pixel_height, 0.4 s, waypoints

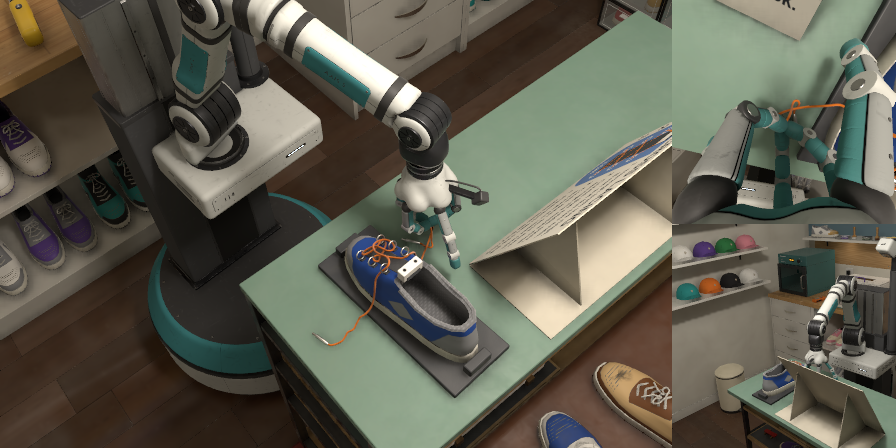R 76 1066 750, 5 100 -6, -99 4 -11, 0, tips 0 -6 135, 92 -30 144, 5 4 136, -7 5 134, -91 -30 144. Base. Camera 1114, -7 81 58, 100 8 0

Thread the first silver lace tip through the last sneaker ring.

R422214073491491494500t500511490i497501501m491491492r508494493l503501501 B500500500
